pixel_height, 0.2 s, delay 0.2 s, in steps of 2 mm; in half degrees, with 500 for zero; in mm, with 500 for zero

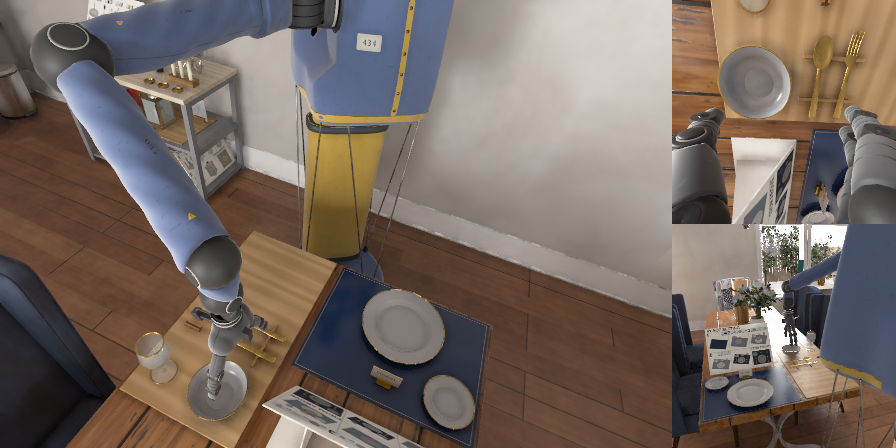R -149 841 391, 1 100 3, 39 -3 92, 152, tips 0 -92 176, 15 91 178, -15 91 178. Camera 1758, 7 70 71, 100 -10 0

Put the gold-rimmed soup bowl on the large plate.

R214374442497500501500t500500500i500500500m500500501
